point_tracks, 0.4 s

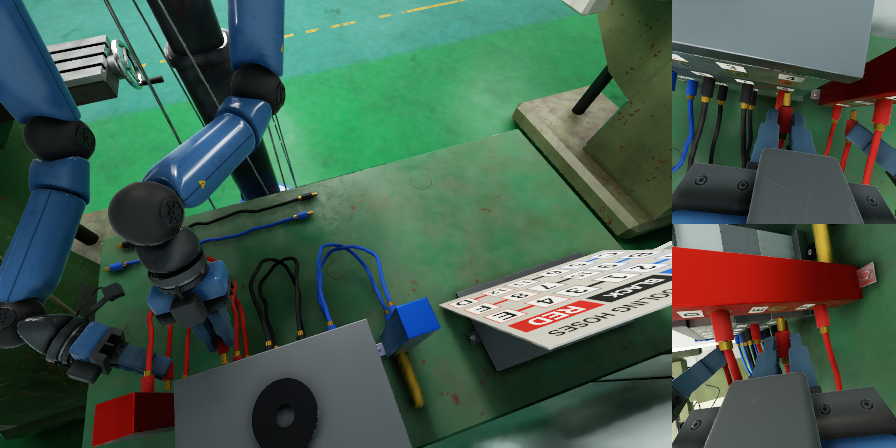R -295 243 505, 88 42 22, -45 57 69, 16. L -179 176 463, 18 84 51, -96 27 -11, 15. Base. Camera 667, -4 -50 -87
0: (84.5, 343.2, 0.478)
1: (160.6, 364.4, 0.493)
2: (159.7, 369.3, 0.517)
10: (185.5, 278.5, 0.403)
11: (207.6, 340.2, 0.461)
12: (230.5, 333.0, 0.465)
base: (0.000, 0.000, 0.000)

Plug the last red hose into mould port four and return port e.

0: (85.4, 343.6, 0.478)
1: (161.3, 366.0, 0.498)
2: (160.8, 368.7, 0.512)
10: (186.8, 278.8, 0.403)
11: (213.5, 338.9, 0.463)
12: (226.7, 334.8, 0.465)
